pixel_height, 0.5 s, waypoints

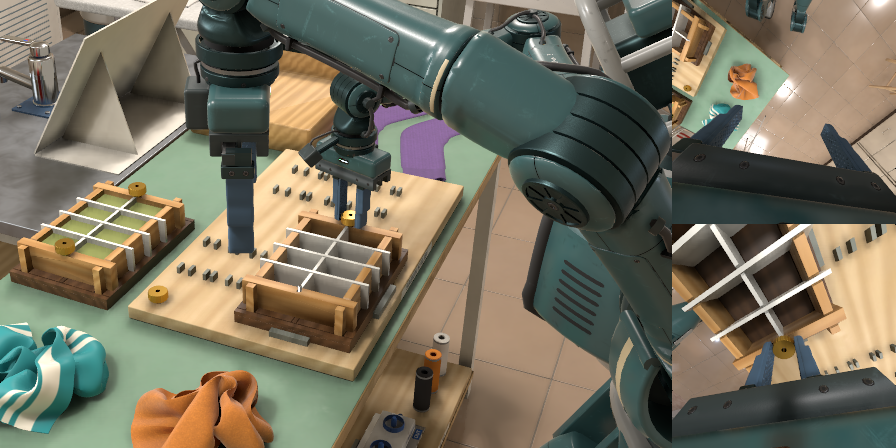R 45 765 1285, 0 100 0, -79 0 61, 29. L -70 420 724, 0 100 0, 5 0 -100, 110. Base. Camera 867, 1 52 85, 100 -3 0

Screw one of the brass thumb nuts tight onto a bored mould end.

R349215102499618501471 L242201447 B500500500
